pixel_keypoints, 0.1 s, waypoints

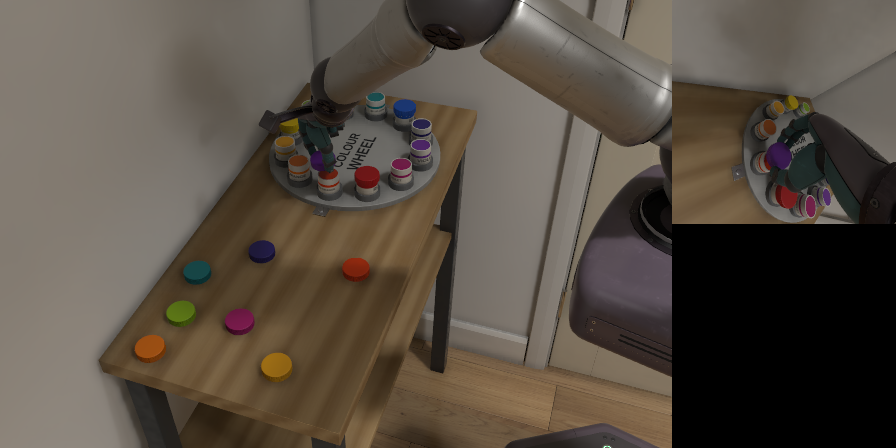R -22 -112 1270, 16 69 70, -39 -61 69, 35, tips 15 22 124, 24 72 125, 6 72 125, -10 41 57, -21 40 52. Base. Camera 848, -4 -75 -66

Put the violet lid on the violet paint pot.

R524292522543384526532366517t501517496i499492498m500492498r499501499l500500500 B500499500
